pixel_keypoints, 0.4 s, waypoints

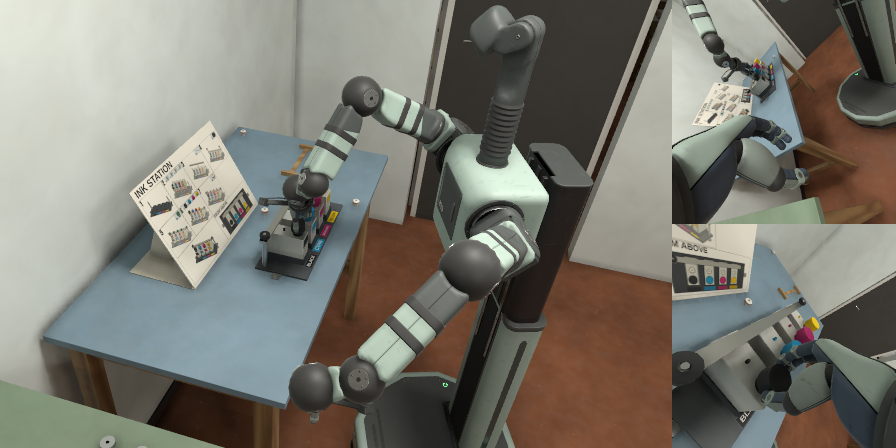R -101 1 1537, -7 80 59, 17 -58 80, 32, tips 13 16 104, 20 60 106, 6 61 105, -8 36 47. L -41 318 1003, -7 80 59, 8 60 -80, 39, tips 13 -14 105, 20 -65 105, 5 -65 105, -8 -34 56. Base. Camera 1864, 7 -80 -59

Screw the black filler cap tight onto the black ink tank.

R463444501456502509468498492t502513498i499492498m500494498r500499501 L479701500477787502475749498t500500500i500500500m500500500r500500500 B500500500
